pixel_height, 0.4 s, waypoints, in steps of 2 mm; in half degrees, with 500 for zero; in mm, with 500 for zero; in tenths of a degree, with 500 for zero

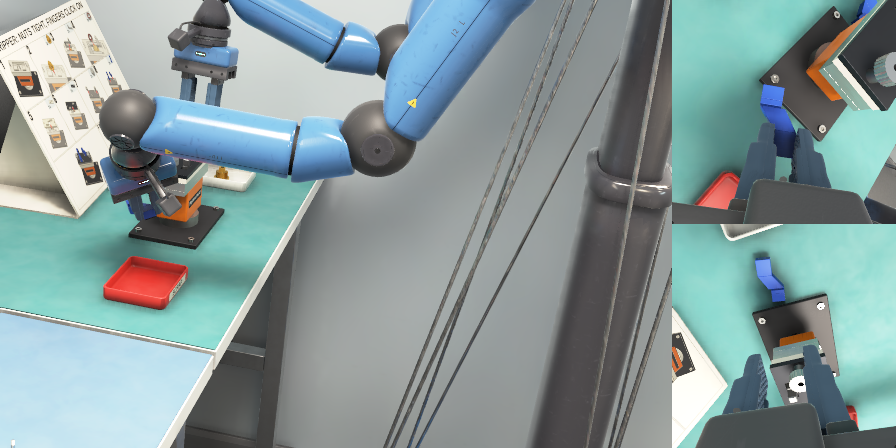R -167 526 1607, -5 99 -13, 97 1 -26, 32. L -211 597 1383, 3 79 61, 88 -31 35, 17. Base. Camera 1541, 5 39 92, 99 -12 0

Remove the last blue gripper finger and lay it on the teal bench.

R194117512509589488500 L142237447495543534484 B500500500
